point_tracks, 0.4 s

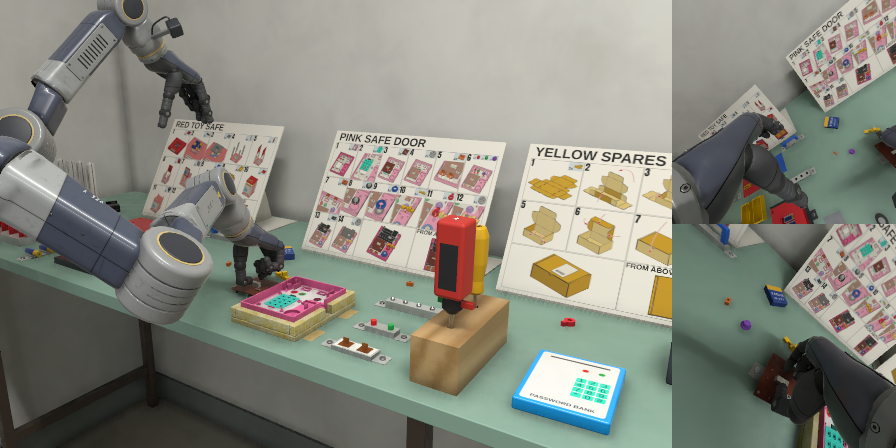R -153 116 1145, 1 96 26, 57 -22 79, 10, tips 17 29 106, 18 64 108, 6 43 74, -10 40 66, -22 39 60. L -300 -209 1186, 0 96 26, -57 22 -79, 96, tips 15 12 123, 21 -106 124, 4 -106 125, -13 -107 122, -28 -104 102. Base. Camera 428, -1 -96 -27
0: (252.7, 223.0, 1.113)
1: (250.5, 285.3, 1.133)
2: (261.0, 280.6, 1.157)
3: (0.017, 0.029, 0.106)
4: (0.018, 0.064, 0.108)
5: (0.006, 0.043, 0.074)
6: (-0.010, 0.040, 0.066)
7: (-0.022, 0.039, 0.060)
10: (180.7, 56.4, 1.154)
11: (161.9, 121.1, 1.140)
12: (206.6, 116.4, 1.232)
13: (0.015, 0.012, 0.123)
14: (0.021, -0.106, 0.124)
15: (0.004, -0.106, 0.125)
16: (-0.013, -0.107, 0.122)
17: (-0.028, -0.104, 0.102)
base: (0.000, 0.000, 0.000)

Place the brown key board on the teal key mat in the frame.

0: (252.9, 224.5, 1.114)
1: (250.7, 286.7, 1.134)
2: (261.3, 281.9, 1.157)
4: (0.017, 0.064, 0.108)
5: (0.006, 0.044, 0.074)
7: (-0.021, 0.039, 0.060)
10: (180.6, 56.4, 1.154)
11: (161.8, 121.1, 1.140)
12: (206.5, 116.4, 1.232)
